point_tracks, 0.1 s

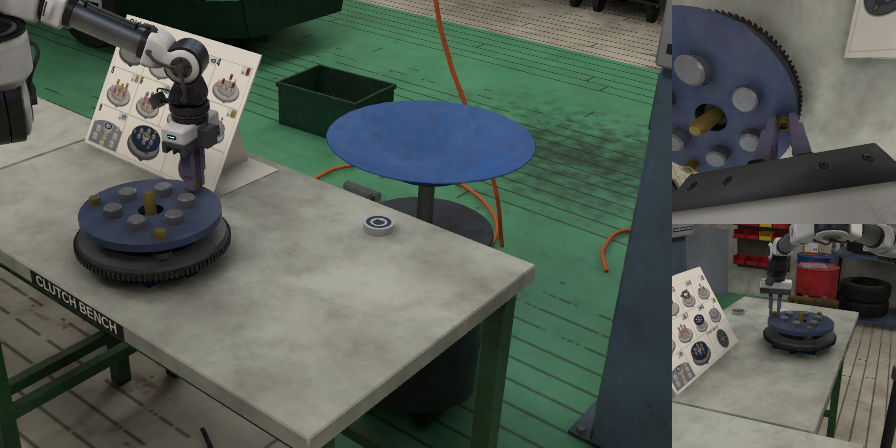R -254 -77 1616, -2 88 48, 45 -43 79, 16. Base. Camera 820, 1 -88 -48
0: (189.2, 117.6, 1.558)
1: (187.6, 183.9, 1.602)
2: (199.1, 176.0, 1.631)
base: (0.000, 0.000, 0.000)

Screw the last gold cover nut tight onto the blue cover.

0: (189.1, 118.7, 1.559)
1: (186.5, 183.1, 1.609)
2: (200.3, 178.7, 1.626)
